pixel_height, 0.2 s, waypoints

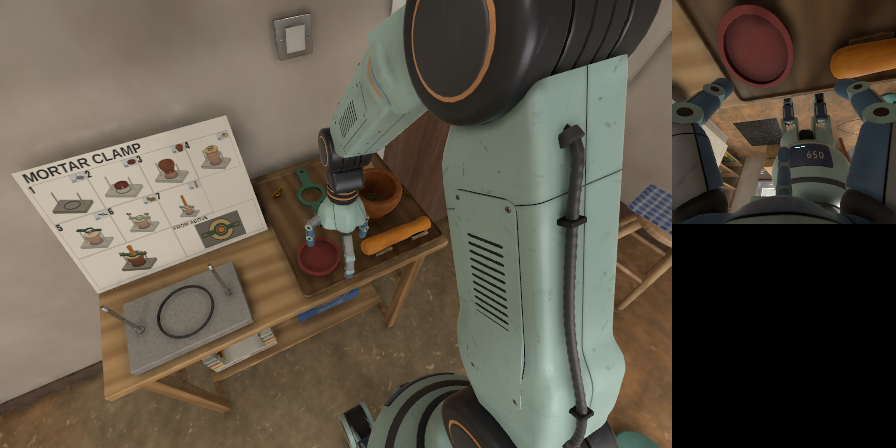R 10 601 360, -2 98 -18, 96 -4 -29, 122, tips 0 -69 147, 59 34 146, -60 34 146. Base. Camera 706, 0 82 58, 100 0 0

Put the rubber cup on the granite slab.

R324245088515512496501t500500499i500500500m500500500 B500500500
